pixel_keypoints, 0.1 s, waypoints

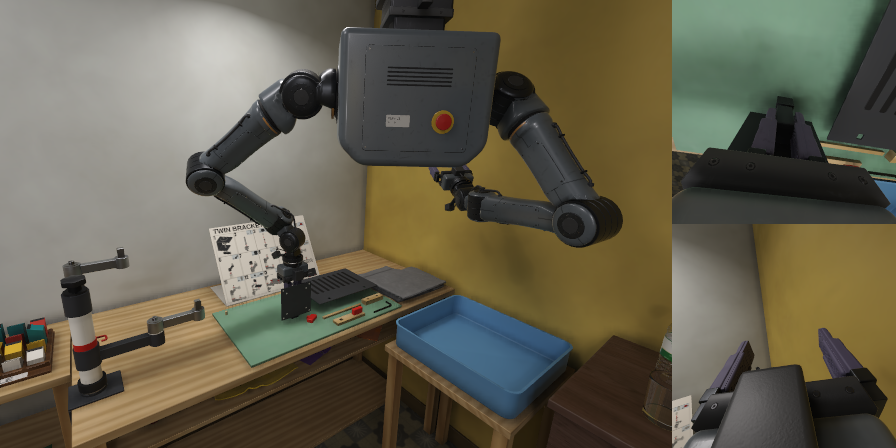R 389 -205 1209, -9 -62 78, 100 -6 7, 94. L -149 252 1176, -3 97 26, 80 -13 59, 24. Base. Camera 1394, 2 -97 -26

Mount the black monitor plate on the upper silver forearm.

R621438499592413500623411500 L456559500459606494454609506 B500500500
